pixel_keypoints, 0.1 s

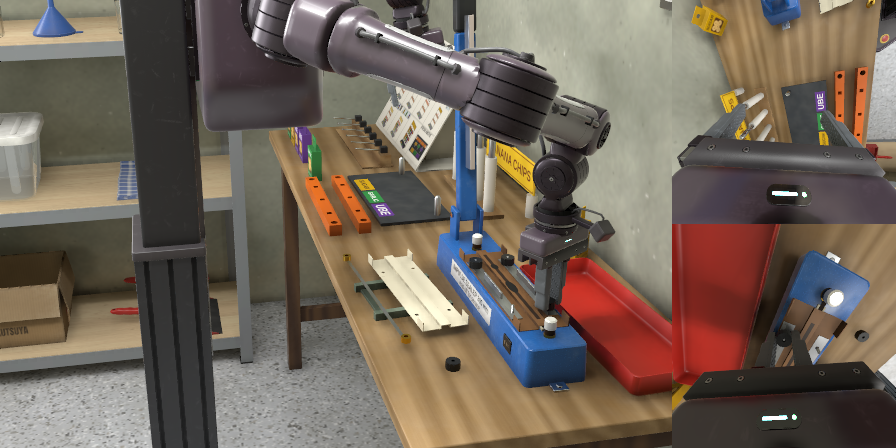R 331 116 1391, 1 92 38, -77 25 -59, 21. L 177 -259 1781, 22 93 31, -97 18 15, 110. Base. Camera 726, -1 -92 -38

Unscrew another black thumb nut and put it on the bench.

R717503500710604498709613503 L576216500 B500500500
